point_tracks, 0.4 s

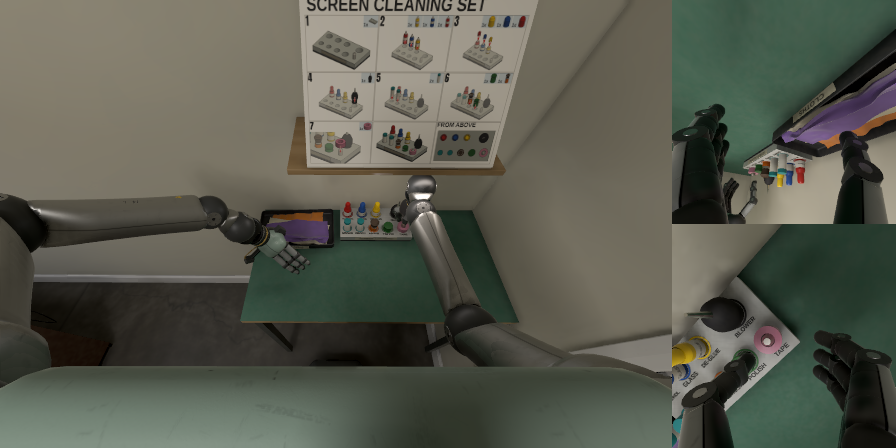R 262 3 847, 14 44 89, 76 52 -38, 68, tips 0 -43 145, 23 42 146, 0 42 147, -23 42 147. L -149 84 788, 39 33 86, -52 -69 50, 126, tips 0 75 145, 23 -74 147, 0 -74 147, -23 -74 147. Base. Head 0 54. Camera 784, 0 -58 -81
0: (413.7, 207.0, 0.740)
1: (397.9, 217.5, 0.863)
2: (419.5, 230.4, 0.830)
3: (0.000, -0.043, 0.145)
4: (0.023, 0.042, 0.146)
5: (0.000, 0.042, 0.147)
6: (-0.023, 0.042, 0.147)
10: (267.1, 238.4, 0.685)
11: (281.3, 232.5, 0.824)
12: (300.0, 265.4, 0.751)
13: (0.000, 0.075, 0.145)
14: (0.023, -0.074, 0.147)
15: (0.000, -0.074, 0.147)
16: (-0.023, -0.074, 0.147)
base: (0.000, 0.000, 0.000)
head: (0.001, 0.948)

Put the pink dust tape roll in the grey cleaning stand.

0: (424.8, 229.9, 0.689)
1: (406.1, 233.6, 0.815)
2: (431.8, 245.3, 0.788)
3: (0.000, -0.045, 0.145)
4: (0.023, 0.043, 0.146)
5: (0.000, 0.043, 0.147)
6: (-0.023, 0.043, 0.147)
10: (267.2, 238.4, 0.684)
11: (281.3, 232.5, 0.824)
12: (300.0, 265.4, 0.751)
15: (0.000, -0.073, 0.147)
